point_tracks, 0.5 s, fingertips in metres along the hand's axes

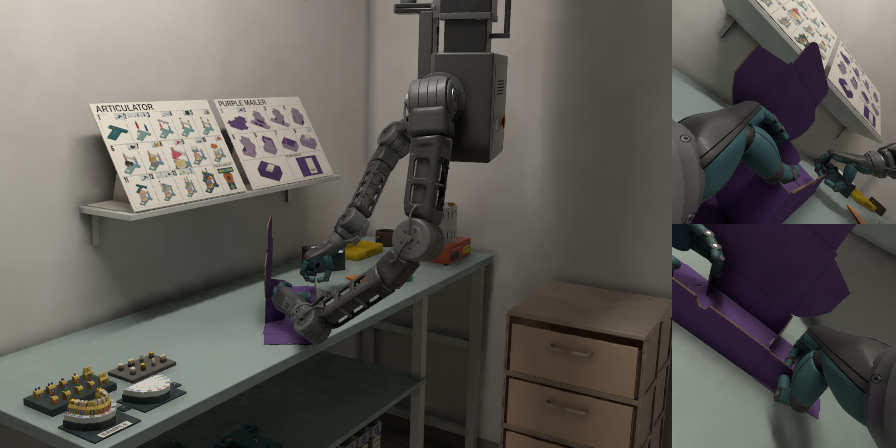R -65 182 2262, -10 98 18, -99 -8 -13, 0, tips 17 34 106, 19 56 108, 6 43 74, -10 40 66. L -107 186 2041, 21 -8 97, 92 36 -17, 43, tips 18 -18 124, 21 -76 125, 4 -75 125, -13 -76 122. Base. Camera 671, 0 -98 -20
0: (317.4, 244.3, 2.240)
1: (316.9, 282.7, 2.263)
2: (310.4, 282.2, 2.260)
3 thumb: (0.017, 0.034, 0.106)
4 index: (0.019, 0.056, 0.108)
5 middle: (0.006, 0.043, 0.074)
6 ring: (-0.010, 0.040, 0.066)
10: (284.1, 298.2, 1.924)
11: (306.6, 294.7, 2.036)
12: (285.8, 286.2, 2.047)
13 thumb: (0.018, -0.018, 0.124)
14 index: (0.021, -0.076, 0.125)
15 middle: (0.004, -0.075, 0.125)
16 ring: (-0.013, -0.076, 0.122)
base: (0.000, 0.000, 0.000)

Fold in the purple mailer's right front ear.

0: (318.0, 244.4, 2.240)
1: (317.5, 282.8, 2.263)
2: (310.9, 282.4, 2.261)
3 thumb: (0.017, 0.036, 0.106)
4 index: (0.019, 0.051, 0.108)
5 middle: (0.006, 0.043, 0.075)
10: (286.0, 302.3, 1.925)
11: (309.1, 298.0, 2.036)
12: (287.0, 289.2, 2.047)
13 thumb: (0.008, -0.014, 0.124)
15 middle: (0.004, -0.076, 0.125)
16 ring: (-0.014, -0.075, 0.122)
